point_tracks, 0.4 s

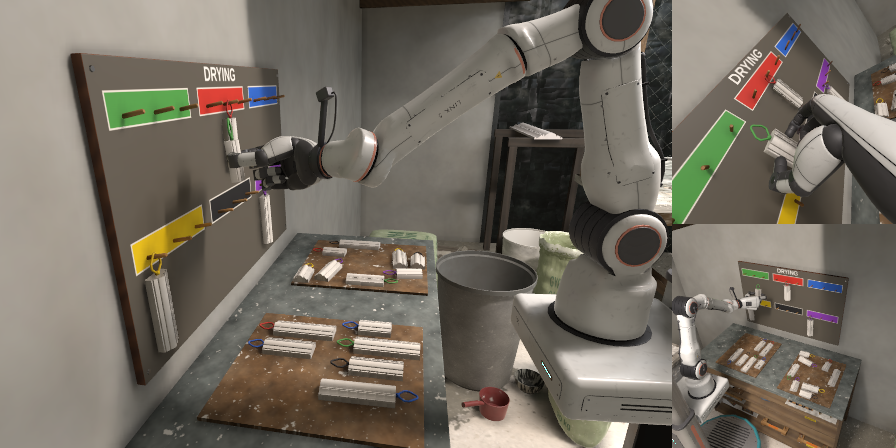R -212 -130 828, -99 12 0, -3 -23 97, 25, tips 23 35 155, 24 98 156, 9 64 89, -14 61 80, -31 59 72. Base. Camera 1382, -1 -95 -32
0: (288.5, 150.2, 0.829)
1: (226.2, 158.5, 0.806)
2: (231.2, 156.9, 0.850)
3: (0.023, 0.035, 0.155)
4: (0.024, 0.098, 0.156)
5: (0.009, 0.064, 0.089)
6: (-0.014, 0.061, 0.080)
7: (-0.031, 0.059, 0.072)
base: (0.000, 0.000, 0.000)

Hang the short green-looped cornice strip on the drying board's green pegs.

0: (268.1, 133.3, 0.804)
1: (206.8, 134.6, 0.811)
2: (213.7, 133.0, 0.840)
3: (0.024, 0.043, 0.152)
4: (0.024, 0.090, 0.154)
6: (-0.014, 0.061, 0.079)
